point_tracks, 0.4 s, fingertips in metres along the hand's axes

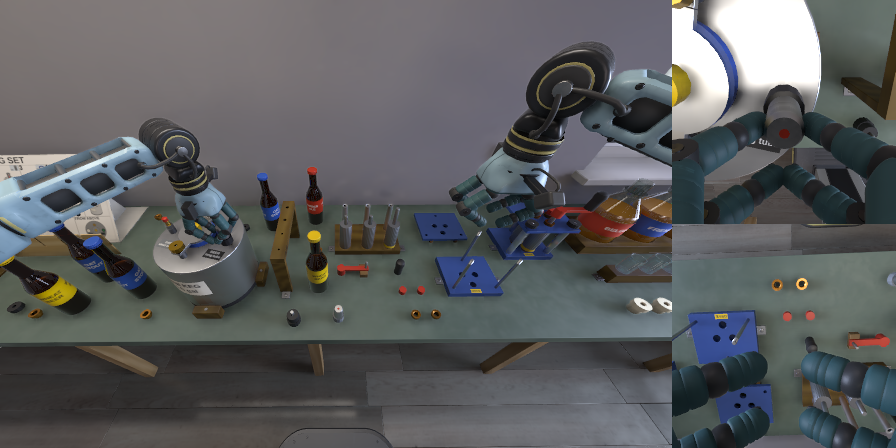R 260 -4 423, 0 71 71, -100 -2 1, 16, tips 18 -16 109, 19 17 109, -19 16 109, -19 -16 109. L -271 23 545, 0 70 71, 100 0 0, 17, tips 19 17 131, 19 -17 131, -19 -6 127, -19 6 127. Base. Head 0 45. Camera 1368, 0 -70 -71
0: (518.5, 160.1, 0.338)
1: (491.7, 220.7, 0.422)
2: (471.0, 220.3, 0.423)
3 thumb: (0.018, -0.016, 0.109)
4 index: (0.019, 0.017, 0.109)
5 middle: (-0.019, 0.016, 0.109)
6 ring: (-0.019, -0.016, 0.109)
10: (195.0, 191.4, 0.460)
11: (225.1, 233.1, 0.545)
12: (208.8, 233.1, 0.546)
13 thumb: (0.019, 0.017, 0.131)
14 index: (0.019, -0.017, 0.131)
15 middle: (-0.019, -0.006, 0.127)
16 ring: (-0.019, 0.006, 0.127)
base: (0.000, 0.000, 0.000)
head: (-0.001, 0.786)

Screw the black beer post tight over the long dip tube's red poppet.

0: (518.8, 160.1, 0.337)
1: (491.9, 220.6, 0.422)
2: (471.0, 220.2, 0.423)
6 ring: (-0.019, -0.016, 0.108)
10: (189.1, 188.5, 0.466)
11: (212.6, 233.4, 0.544)
12: (210.5, 227.3, 0.558)
13 thumb: (0.018, 0.006, 0.127)
14 index: (0.019, 0.000, 0.124)
15 middle: (-0.019, 0.000, 0.125)
16 ring: (-0.019, 0.000, 0.124)
